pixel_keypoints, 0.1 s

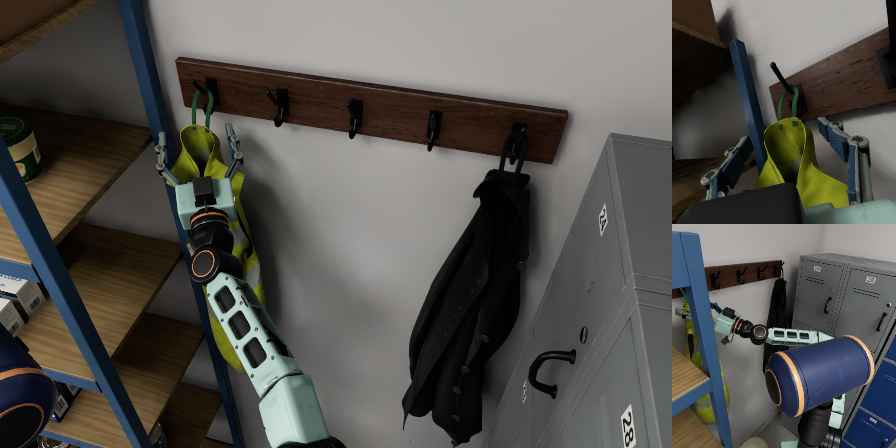R -261 -165 1030, -23 -85 47, 97 -16 18, 109. Camera 2231, 0 -73 -68

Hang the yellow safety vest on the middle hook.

R369446500336373503386363497
